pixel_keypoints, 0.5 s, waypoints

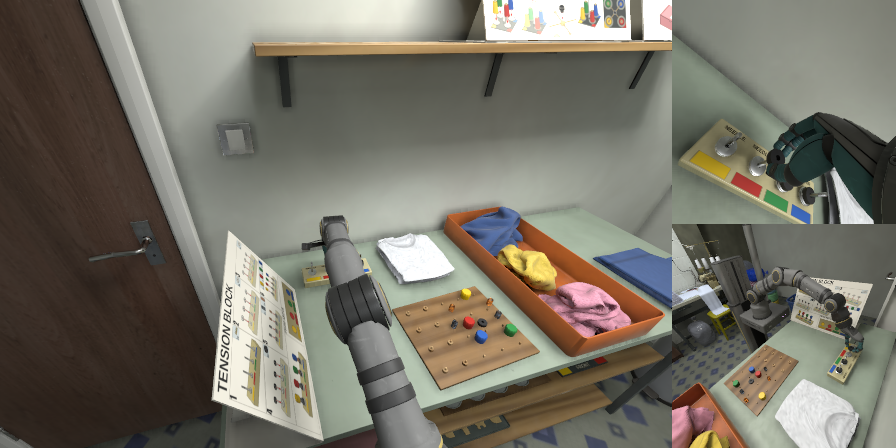R -25 108 909, 0 83 56, -6 -56 83, 19, tips 12 23 104, 20 54 105, 5 54 105. Base. Camera 1482, 0 -83 -56

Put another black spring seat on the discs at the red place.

R491507507492555513491549499t500510498i499496499m500494498
